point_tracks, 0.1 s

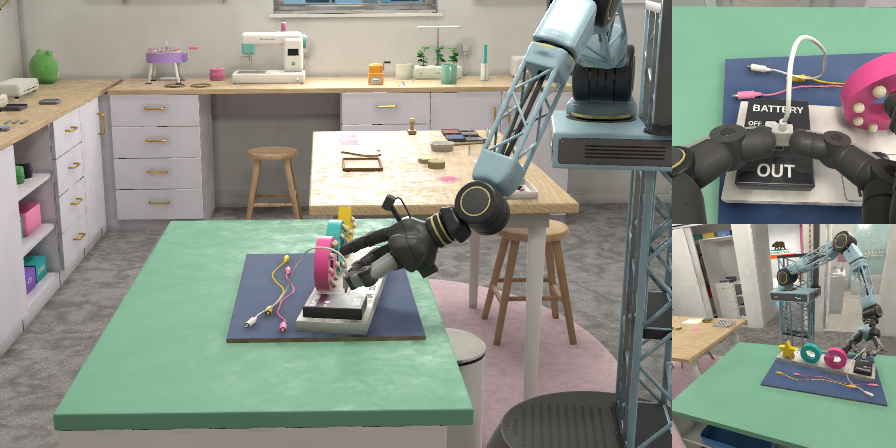R 25 98 1819, -85 45 28, 16 -27 95, 10, tips 0 -19 159, 30 93 177, 0 14 161, -30 93 177. Camera 1445, -1 -97 -25
0: (404.8, 246.9, 1.785)
1: (347.4, 278.5, 1.805)
2: (349.9, 273.3, 1.833)
3: (0.000, -0.019, 0.159)
4: (0.030, 0.093, 0.177)
5: (0.000, 0.014, 0.161)
6: (-0.030, 0.093, 0.177)

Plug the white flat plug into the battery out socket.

0: (404.7, 246.7, 1.786)
1: (347.8, 277.5, 1.810)
2: (349.4, 274.0, 1.829)
3: (0.000, -0.007, 0.152)
5: (0.000, -0.003, 0.151)
